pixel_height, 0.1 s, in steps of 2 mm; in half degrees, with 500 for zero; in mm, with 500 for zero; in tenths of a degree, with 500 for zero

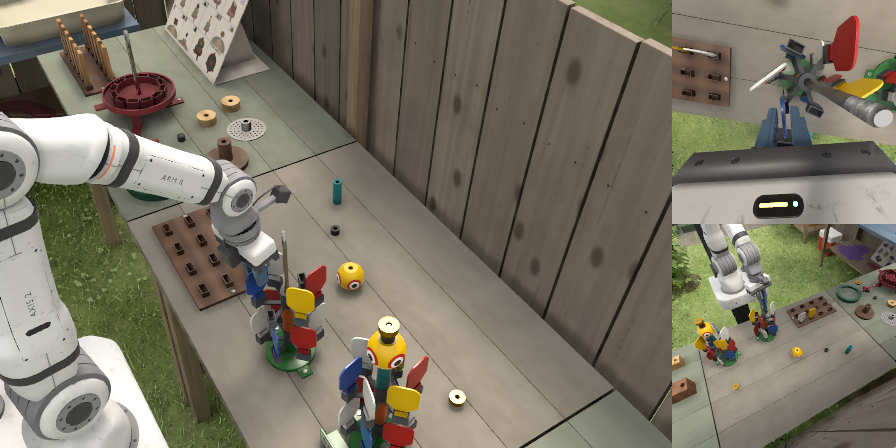R -131 868 799, 12 98 12, 71 0 -70, 15. Base. Camera 1939, 1 68 73, 100 -1 0

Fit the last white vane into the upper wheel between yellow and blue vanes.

R251262553500502500500
